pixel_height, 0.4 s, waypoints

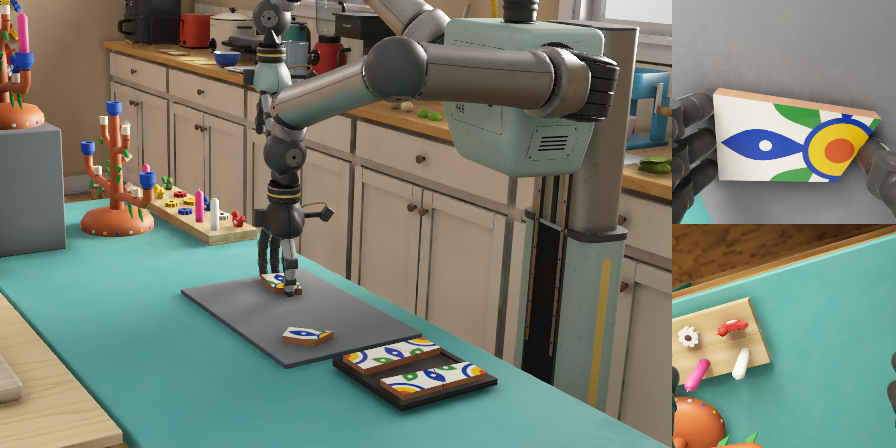R -124 355 1957, 0 100 0, 36 0 -93, 126, tips 0 -75 145, 23 74 147, 0 74 147, -23 74 147. L -82 571 1676, -1 100 2, 30 2 -95, 85, tips 0 54 145, 23 -49 146, 0 -48 146, -23 -49 146. Base. Camera 599, 1 27 96, 100 -3 0

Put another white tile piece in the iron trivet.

R270132244500500500500 L281271037500499500481t500487500i500508500m500508500r500508500 B500500500
